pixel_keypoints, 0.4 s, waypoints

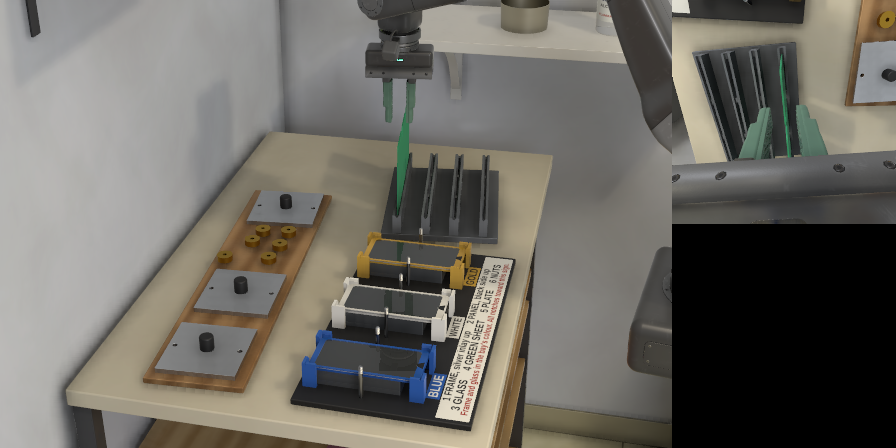R 108 -187 1917, 2 88 47, -99 -4 13, 24. Base. Camera 948, -2 -88 -47

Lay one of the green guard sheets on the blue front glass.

R562278512
